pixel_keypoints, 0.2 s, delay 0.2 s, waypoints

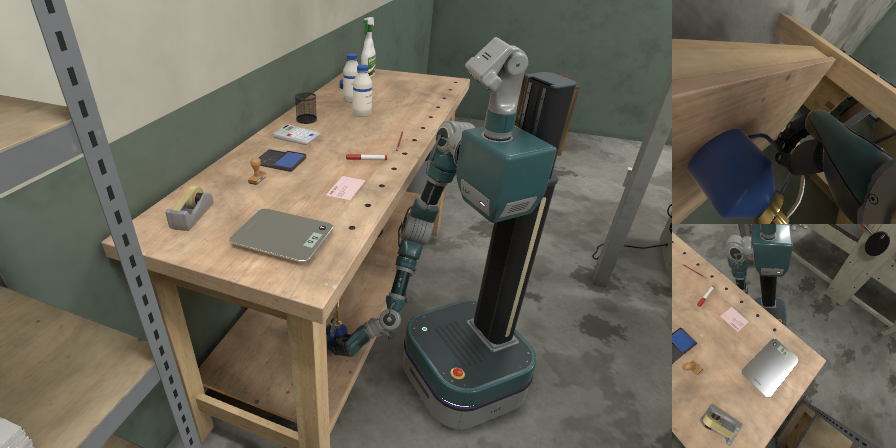R -13 412 1637, -88 -2 47, -29 82 -50, 0, tips 14 41 124, 24 58 125, 6 53 124, -10 42 56, -22 42 51. Camera 1571, -1 -83 -56

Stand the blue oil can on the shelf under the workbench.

R527682501497668503496681500t500498500i500503500m500502500r500500500l500500500
